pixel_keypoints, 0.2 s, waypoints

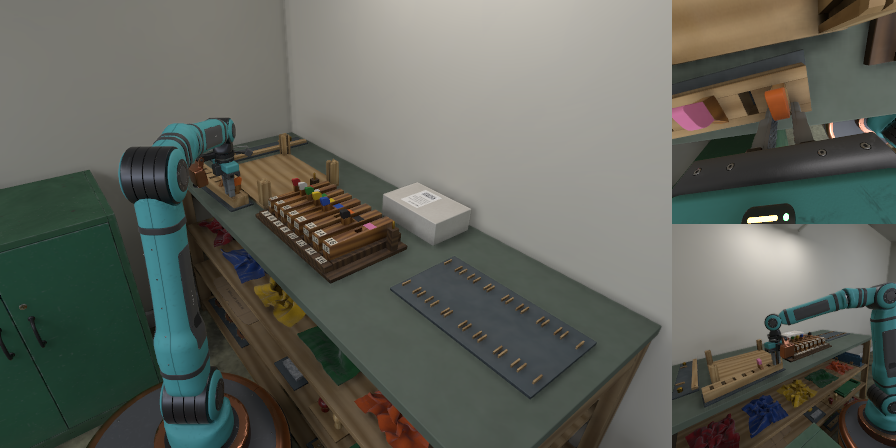R -374 -113 1549, 1 86 52, 62 40 -68, 20. Base. Camera 1610, -1 -86 -51

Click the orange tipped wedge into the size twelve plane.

R389411503392454504397460504 B500500500
